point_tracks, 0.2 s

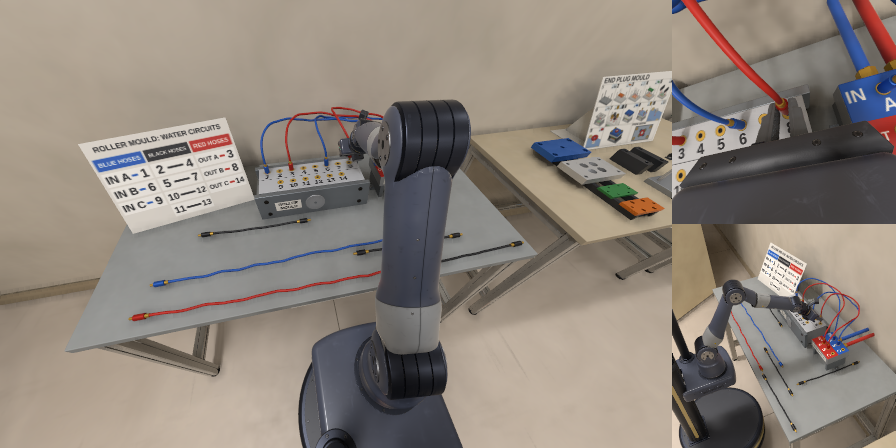R 53 -261 823, -14 -9 99, 98 -16 13, 15. Base. Head -11 50. Camera 1425, 0 -64 -77
0: (357.2, 143.4, 0.705)
1: (344.6, 152.5, 0.821)
2: (354.0, 151.4, 0.825)
base: (0.000, 0.000, 0.000)
head: (-0.199, 0.881)

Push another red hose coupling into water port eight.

0: (356.7, 145.2, 0.709)
1: (346.3, 153.7, 0.826)
2: (351.7, 153.0, 0.829)
